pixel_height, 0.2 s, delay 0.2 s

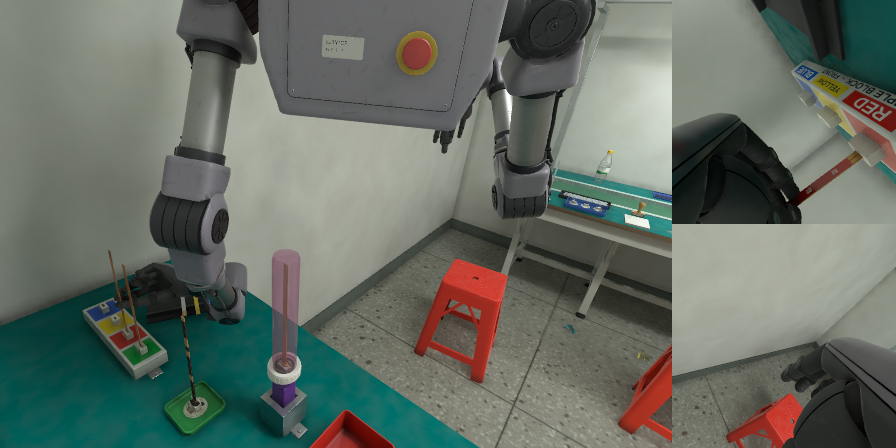R 316 228 1014, 0 100 0, 13 0 99, 96, tips 15 -12 123, 26 105 124, 5 106 125, -16 106 122, -40 102 103. L -412 523 615, -69 1 -72, 72 -6 -69, 3, tips 14 -38 123, 21 -55 125, 5 -55 125, -12 -42 57, -28 -40 51. Base. Camera 643, 3 44 90, 100 -8 0

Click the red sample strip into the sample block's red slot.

R441143415 L124305111501500501497t506464480i498521490m500518490r500500499l500500500 B500500500
